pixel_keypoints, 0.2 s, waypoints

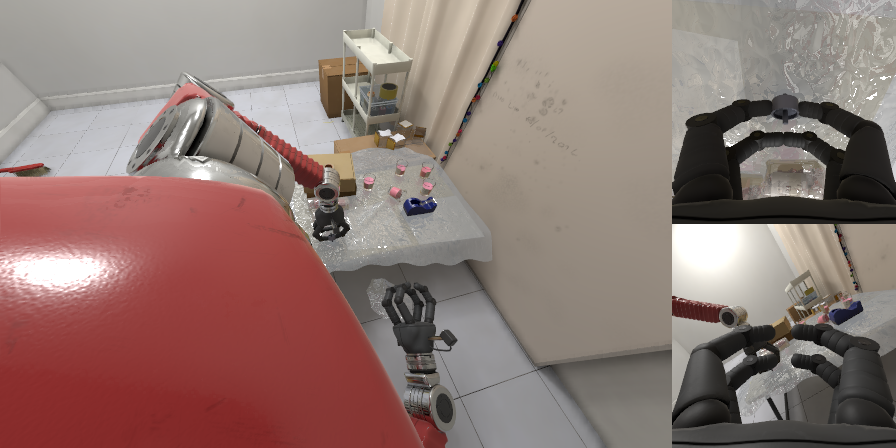R 170 145 553, -5 -89 46, 85 20 49, 15, tips 18 -16 131, 18 15 131, -18 15 130, -18 -15 130. L -18 39 817, 2 63 78, -97 21 -14, 21, tips 18 19 130, 18 -18 131, -18 -6 126, -18 6 127. Camera 695, 0 -59 -81

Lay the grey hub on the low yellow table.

R579667500562585497574587504t500500500i500500500m500499499r500501499 L492482500490516501497514498t500492496i500515493m500504498r500496498
